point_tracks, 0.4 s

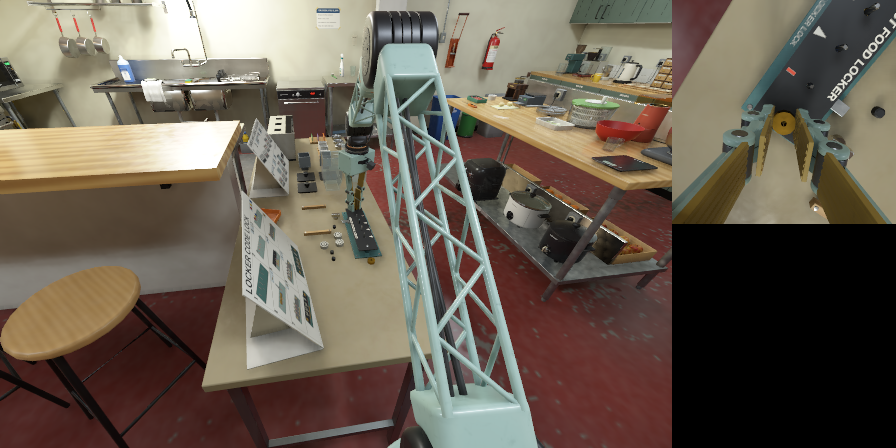R 80 -84 1171, 0 81 59, -80 36 -48, 24. Base. Head -31 36. Camera 680, 0 -81 -59
0: (354.7, 178.0, 1.100)
1: (357.5, 201.8, 1.181)
2: (349.7, 205.1, 1.160)
base: (0.000, 0.000, 0.000)
head: (-0.538, 0.628)

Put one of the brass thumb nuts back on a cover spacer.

0: (354.4, 177.9, 1.101)
1: (359.6, 202.3, 1.178)
2: (347.1, 204.4, 1.165)
